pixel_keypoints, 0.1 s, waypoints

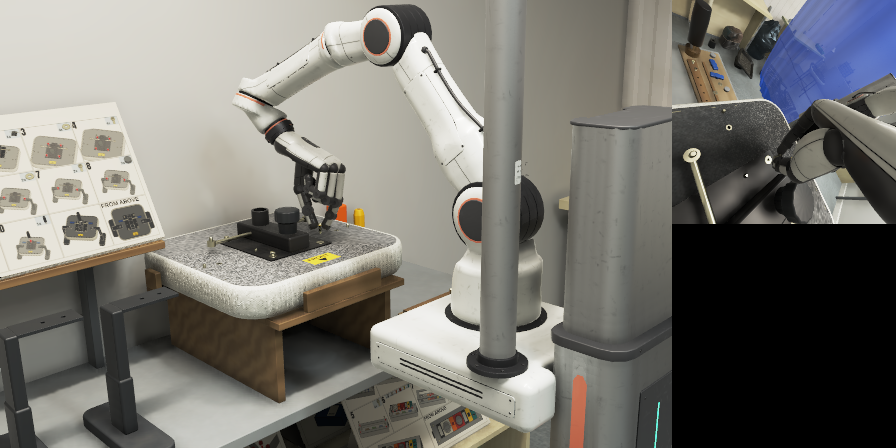R -34 -8 1674, 0 100 9, 97 2 -26, 0, tips 21 52 177, 23 79 178, 9 63 95, -14 59 84, -30 57 76. Base. Camera 748, -3 -96 -27

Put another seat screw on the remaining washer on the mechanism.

R483409499479493499488493499t501506499i501494499m500500500r500500500l501500500 B500500500
